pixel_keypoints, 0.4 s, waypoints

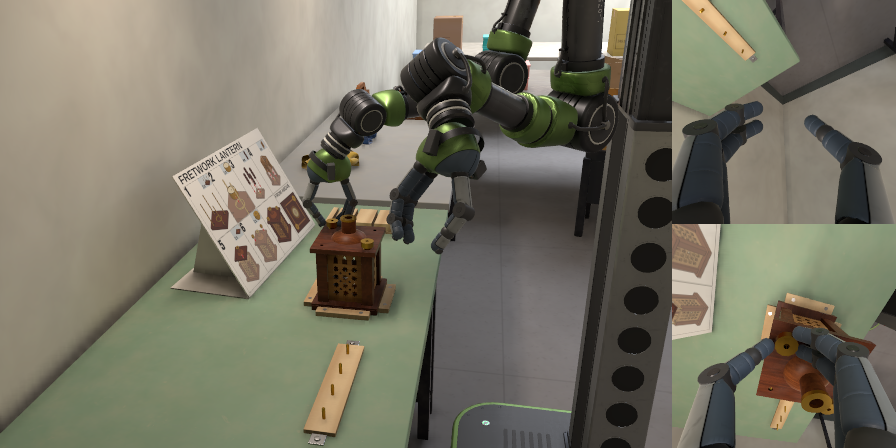R -11 -11 1356, 3 92 38, 99 -7 10, 21, tips 0 -20 145, 12 18 146, -12 20 146. L 113 15 842, -31 95 -1, 62 20 -76, 46, tips 0 32 146, 12 -31 146, -12 -31 147. Base. Camera 1441, -3 -93 -38

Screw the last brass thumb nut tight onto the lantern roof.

R493410501488488510500493492t500503499i500497499m500497499 L612387500603525498566508502t500500500i500501500m500500500 B500500500
